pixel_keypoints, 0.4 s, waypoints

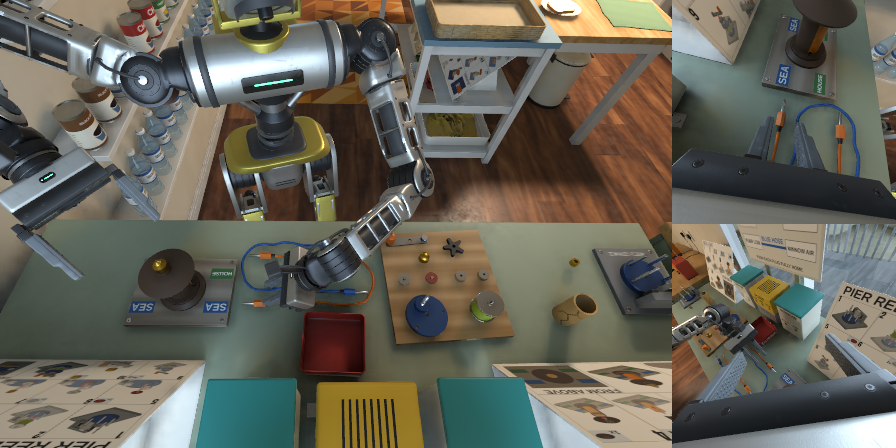R -310 23 467, 63 74 23, -61 66 -44, 110. L -138 143 700, -69 39 61, 0 -84 54, 30. Base. Camera 742, 3 -54 -84

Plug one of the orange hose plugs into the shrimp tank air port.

L459591559427598552425629554 B500500500
